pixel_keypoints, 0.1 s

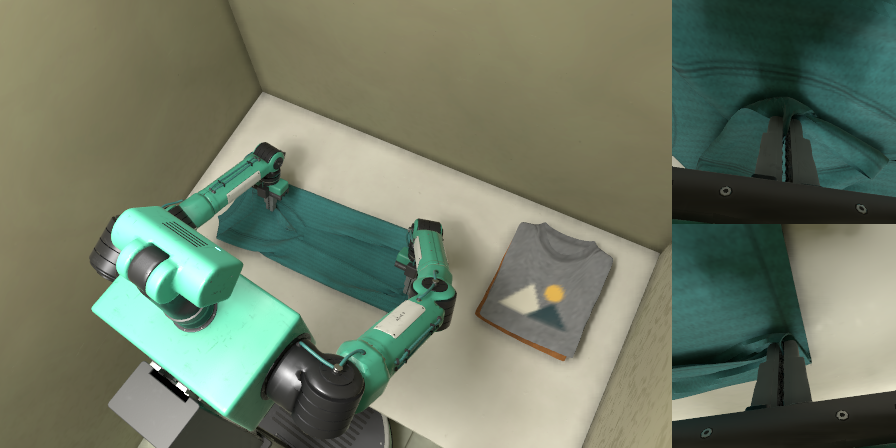R 212 192 1845, -17 80 57, 85 41 -33, 2. L -207 -57 2015, -4 67 74, 86 40 -32, 4. Base. Camera 1792, -13 -43 -89

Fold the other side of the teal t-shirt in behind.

R581548501566592501575599500 L434429501440474500430467502
